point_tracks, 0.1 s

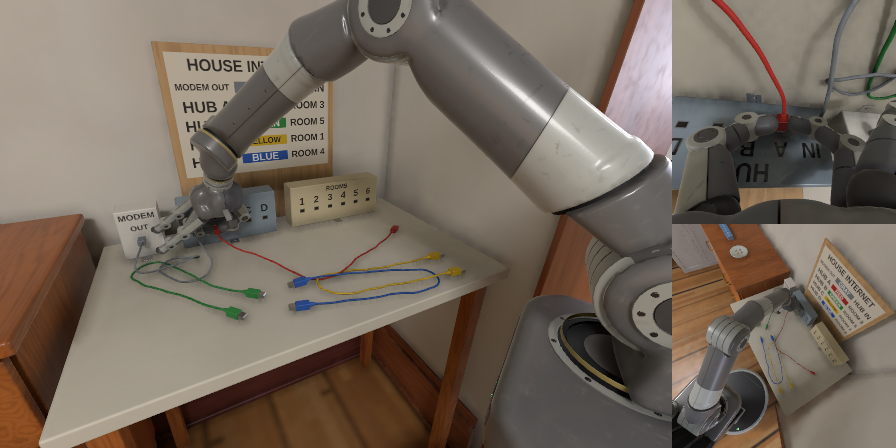R -308 18 795, -31 62 72, -83 19 -52, 11, tips 0 -20 158, 30 127 155, 0 14 160, -30 126 156. Base. Camera 1223, 1 -91 -42
0: (216.3, 198.5, 0.708)
1: (220.8, 228.9, 0.803)
2: (208.4, 231.4, 0.787)
3: (0.000, -0.020, 0.158)
4: (0.030, 0.127, 0.155)
5: (0.000, 0.014, 0.160)
6: (-0.030, 0.126, 0.156)
base: (0.000, 0.000, 0.000)

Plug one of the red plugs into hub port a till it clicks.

0: (215.6, 197.3, 0.713)
1: (217.9, 228.0, 0.805)
2: (209.9, 229.6, 0.794)
3: (0.000, -0.014, 0.155)
5: (0.000, 0.007, 0.157)
